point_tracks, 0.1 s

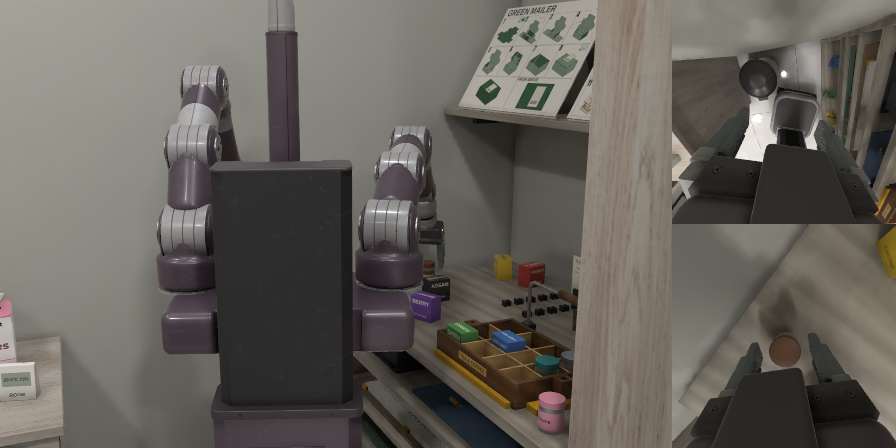R 252 103 1991, 13 84 52, 94 6 -33, 67. L -255 86 1759, 1 98 22, 100 -1 2, 94. Base. Camera 605, -1 -97 -22
0: (423.5, 223.6, 1.929)
1: (410.8, 259.2, 2.005)
2: (442.0, 261.6, 1.977)
10: (228.2, 210.2, 1.732)
11: (253.8, 258.1, 1.760)
12: (206.9, 258.8, 1.758)
base: (0.000, 0.000, 0.000)

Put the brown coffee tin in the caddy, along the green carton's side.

0: (423.7, 223.7, 1.928)
1: (415.9, 259.7, 2.000)
2: (437.0, 261.4, 1.981)
10: (228.2, 210.2, 1.733)
11: (253.8, 258.1, 1.760)
12: (206.9, 258.8, 1.758)
